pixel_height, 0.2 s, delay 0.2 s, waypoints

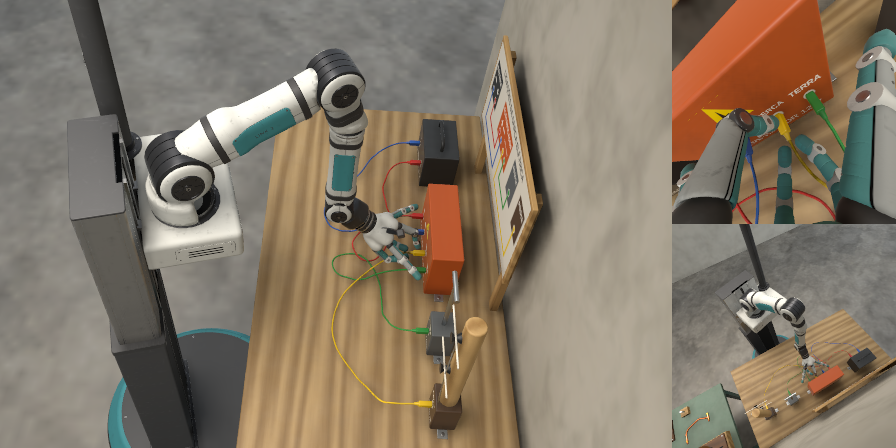R 264 1522 1111, 77 64 -3, -64 77 2, 30, tips 0 -23 146, 112 -36 130, 13 18 146, -13 19 146, -112 -36 130. Base. Camera 1600, 4 79 61, 100 -5 0

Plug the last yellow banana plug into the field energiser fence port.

R392238118501500510511t500496500i502499497m503504500r496504501l500500500 B500500500
